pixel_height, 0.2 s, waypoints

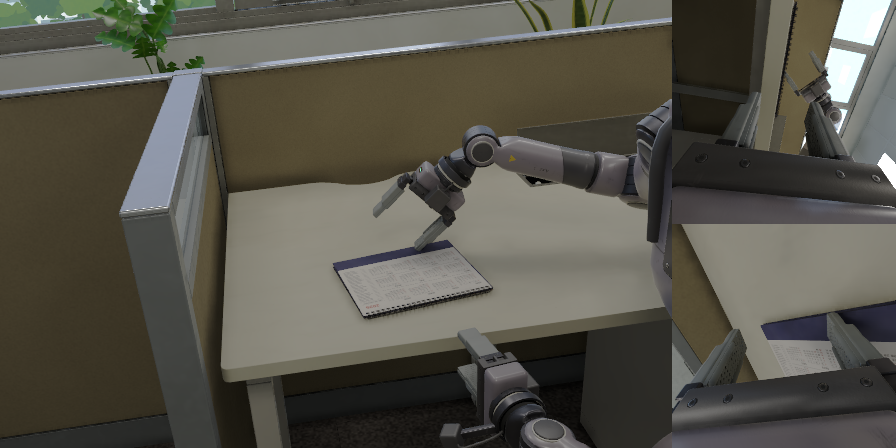R 72 560 1158, -70 71 4, 71 71 -3, 94. L 143 610 821, -26 1 96, 0 -100 1, 52. Camera 618, -4 43 90, 100 8 0

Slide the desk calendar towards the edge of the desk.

R394239055499500500501 L469354008
